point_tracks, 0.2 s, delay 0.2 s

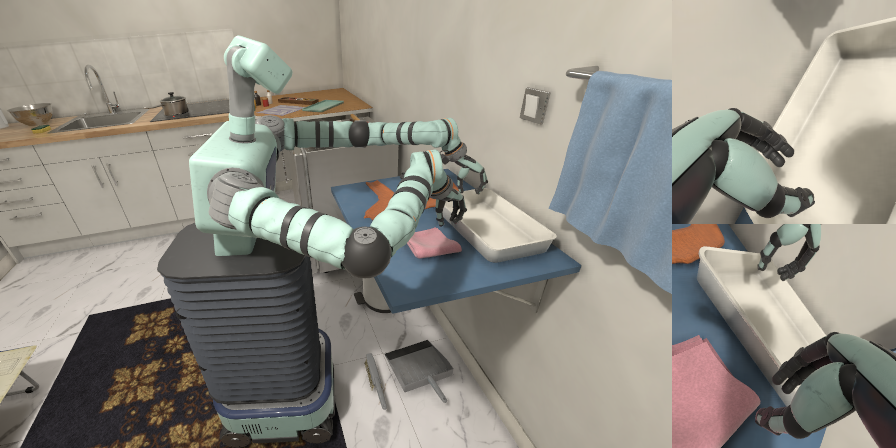R 298 -10 901, 7 85 53, 90 -28 33, 26, tips 13 20 105, 17 58 105, 3 59 105. L 413 -105 1040, 6 85 52, -99 -3 16, 34, tips 12 -16 105, 18 -63 106, 3 -62 105. Base. Camera 1436, -7 -85 -52
0: (451.8, 177.9, 0.838)
1: (439.8, 221.5, 0.893)
2: (453.4, 216.9, 0.908)
3: (0.013, 0.020, 0.105)
4: (0.017, 0.058, 0.105)
5: (0.003, 0.059, 0.105)
10: (474.7, 151.5, 0.978)
11: (459.7, 188.9, 1.045)
12: (478.1, 189.1, 1.036)
13: (0.012, -0.016, 0.105)
14: (0.018, -0.063, 0.106)
15: (0.003, -0.062, 0.105)
base: (0.000, 0.000, 0.000)

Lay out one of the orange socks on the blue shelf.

0: (451.9, 177.8, 0.838)
1: (439.8, 221.5, 0.894)
2: (453.5, 216.8, 0.909)
5: (0.003, 0.058, 0.105)
10: (474.7, 151.5, 0.979)
11: (459.6, 188.9, 1.046)
12: (478.1, 189.1, 1.037)
base: (0.009, 0.057, 0.081)
